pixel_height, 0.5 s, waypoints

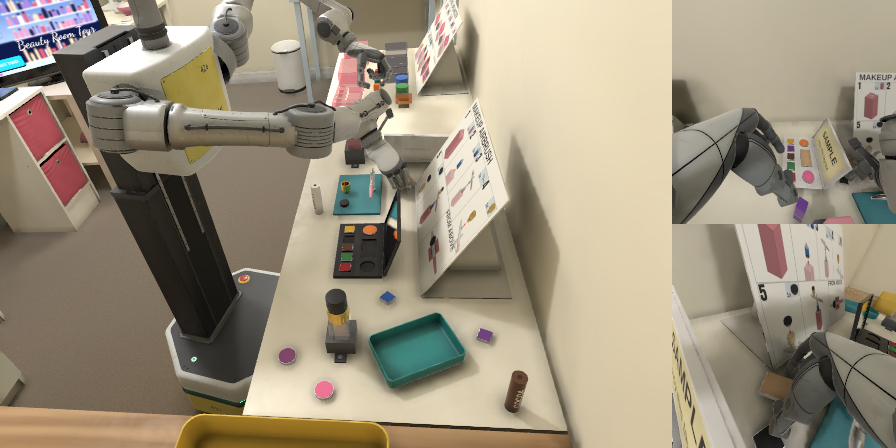R 121 771 1093, 35 93 12, 33 0 -94, 27, tips 15 21 122, 17 81 124, 7 47 80, -11 43 71. L 62 579 1342, 7 82 -57, -99 0 -12, 16, tips 16 -28 122, 18 -73 123, 7 -47 80, -11 -44 71. Base. Camera 778, -7 64 77, 99 10 0

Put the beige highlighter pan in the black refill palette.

R404182007500500500491t501506500i501493500m500500500r500500500 L374086199500500500501t500501500i500501500m500500500r500500499 B500500500
